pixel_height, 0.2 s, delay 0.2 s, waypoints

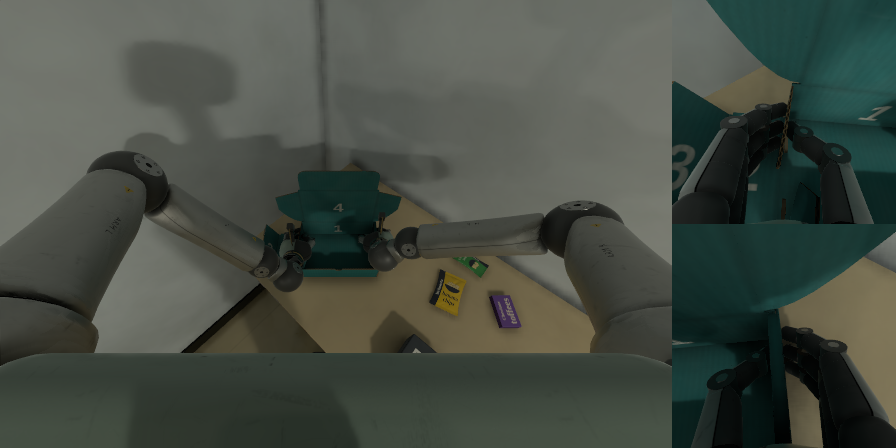R 132 740 429, 6 75 66, 100 -5 -4, 5, tips 0 -18 145, 23 5 147, 0 5 146, -23 6 145. L -117 729 421, 1 58 81, 100 -2 1, 0, tips 0 8 144, 23 -5 146, 0 -6 146, -23 -8 146. Base. Head 0 57. Camera 774, 0 84 54, 100 0 0

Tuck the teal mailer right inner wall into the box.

R374237026506502501495t500508497i500495498m500494497r500500500 L299237043500500500500t500478488i500511494m500512494r500512495 B500500500
